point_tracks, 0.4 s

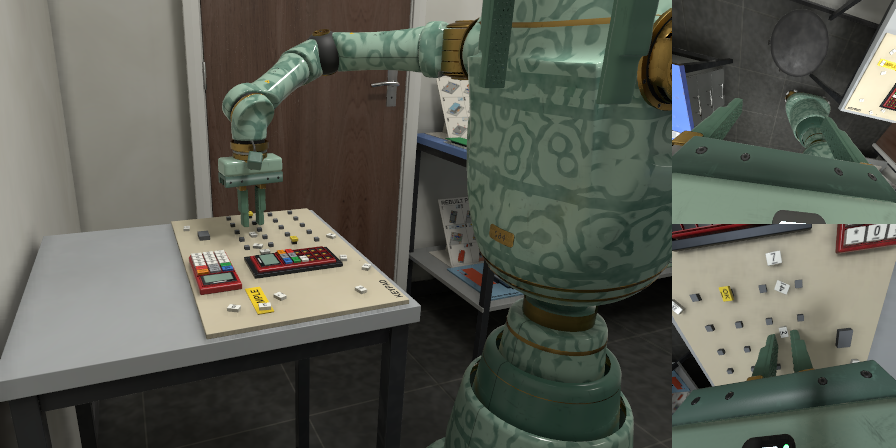R -161 -10 1023, -2 94 33, -88 14 -45, 19. L 151 -105 380, -2 94 33, -38 -31 87, 110. Base. Camera 372, 2 -95 -33
0: (249.1, 156.7, 0.984)
1: (261.0, 216.6, 1.032)
2: (241.7, 219.3, 1.015)
10: (573.0, -116.3, 0.341)
11: (488.3, 71.3, 0.437)
12: (622.4, 84.1, 0.324)
base: (0.000, 0.000, 0.000)

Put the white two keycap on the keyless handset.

0: (249.7, 159.9, 0.986)
1: (261.3, 219.5, 1.034)
2: (242.1, 222.2, 1.017)
10: (573.2, -116.1, 0.341)
11: (488.5, 71.4, 0.437)
12: (622.6, 84.2, 0.324)
